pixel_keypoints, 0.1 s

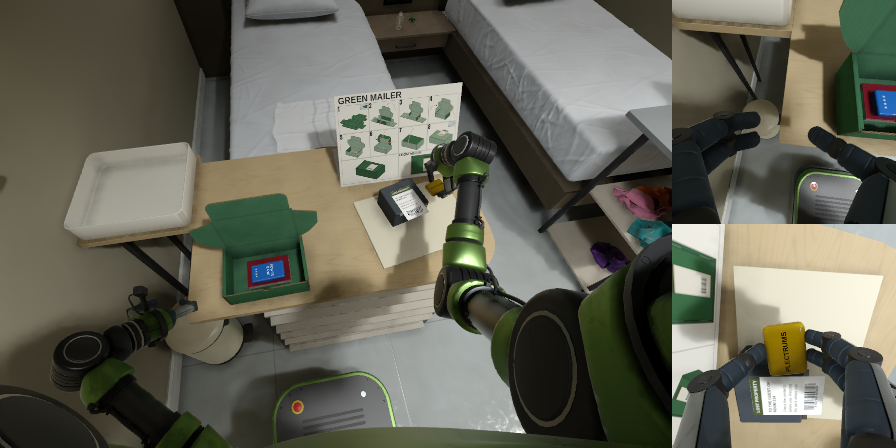R 313 -121 953, 10 47 88, 47 75 -46, 39, tips 0 -26 144, 12 29 147, -12 30 146. L -405 193 749, -18 -12 97, 98 -14 17, 46, tips 0 33 130, 12 -31 130, -12 -31 131. Base. Head -10 58. Camera 864, 0 -53 -85

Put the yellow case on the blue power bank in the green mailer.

R596427447583457449593471457t500520493i500479494m500487497 L315649500351613501318620499t500500500i500500500m500500500 B500500500 E501500
